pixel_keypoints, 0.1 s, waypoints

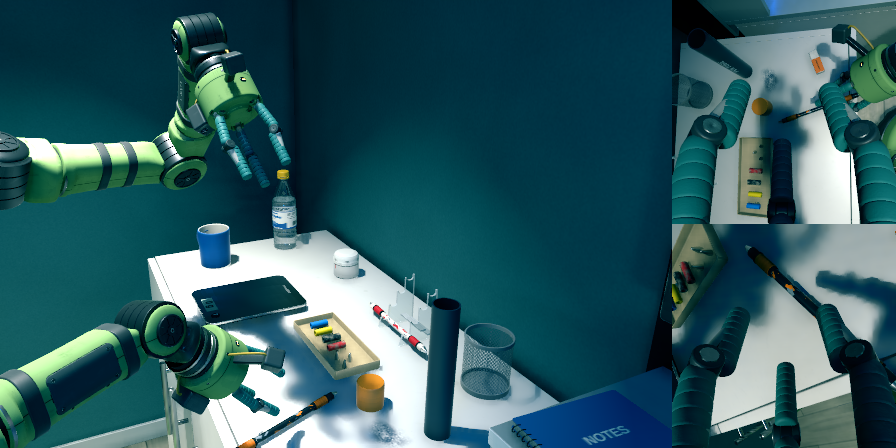R -101 239 813, 49 52 70, 36 61 -71, 50. L -99 -75 772, 44 86 -25, -69 15 -71, 51. Camera 1355, 0 -95 -33

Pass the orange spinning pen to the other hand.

R377712505425727504438786504 L393311499
